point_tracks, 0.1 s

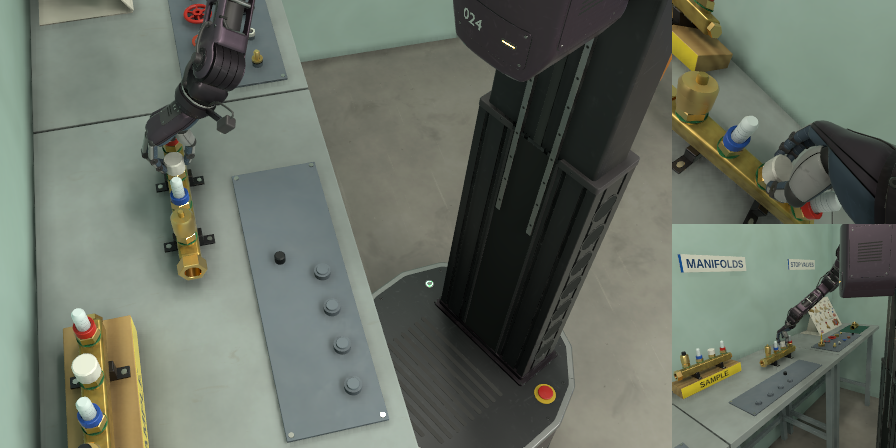R -265 -101 1349, 0 60 80, -97 20 -15, 25, tips 12 19 104, 20 57 105, 5 58 105, -8 35 47, -18 35 43. Base. Camera 1123, 0 -60 -80
0: (160.4, 109.0, 1.252)
1: (186.5, 158.4, 1.352)
2: (158.7, 163.6, 1.345)
3: (0.012, 0.019, 0.104)
4: (0.020, 0.057, 0.105)
5: (0.005, 0.058, 0.105)
6: (-0.008, 0.035, 0.047)
7: (-0.018, 0.035, 0.043)
base: (0.000, 0.000, 0.000)

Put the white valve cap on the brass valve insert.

0: (160.8, 109.3, 1.254)
1: (182.4, 159.5, 1.353)
2: (163.6, 163.0, 1.348)
3: (0.014, 0.032, 0.101)
4: (0.018, 0.050, 0.103)
5: (0.005, 0.052, 0.103)
6: (-0.009, 0.035, 0.047)
